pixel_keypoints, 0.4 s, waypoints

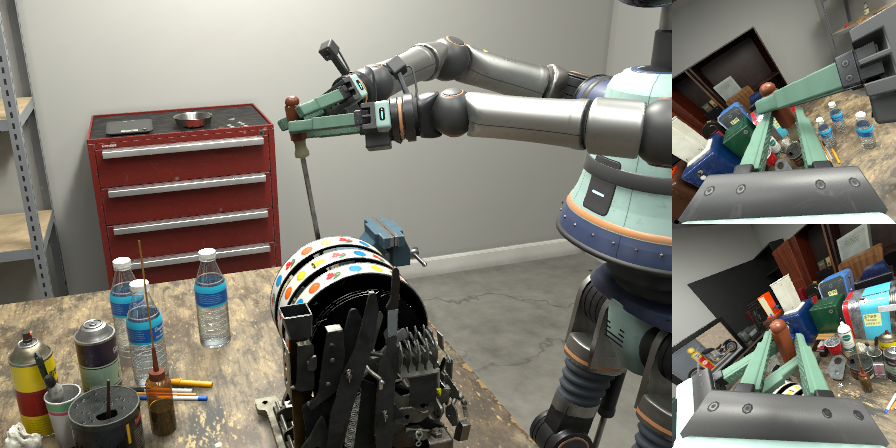R -61 -159 1029, -56 36 -74, -65 36 67, 32. L -54 -140 1035, -98 9 15, 16 8 98, 31. Camera 1540, -2 -94 -35

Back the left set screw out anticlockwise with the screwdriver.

R492317509464340511455350488 L540343519463365484461360513
